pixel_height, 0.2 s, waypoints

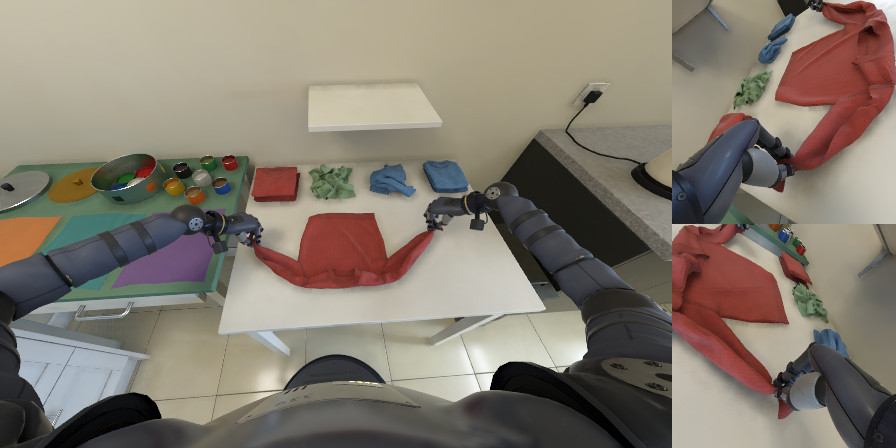R 323 609 446, 0 100 0, -82 0 57, 0, tips 14 39 125, 22 51 126, 2 51 126, -13 47 122, -28 48 109. L -260 608 385, 0 100 0, -73 0 -69, 2, tips 14 -36 125, 22 -52 126, 4 -54 126, -13 -47 122, -28 -49 109. Base. Camera 662, 0 80 60, 100 0 0

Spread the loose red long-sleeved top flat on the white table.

R439230053500516500500t507540478i497477489m502489494r500500500l500501500 L249245054500485500498t506457477i497525488m500513493r500500500l500500500 B500500500
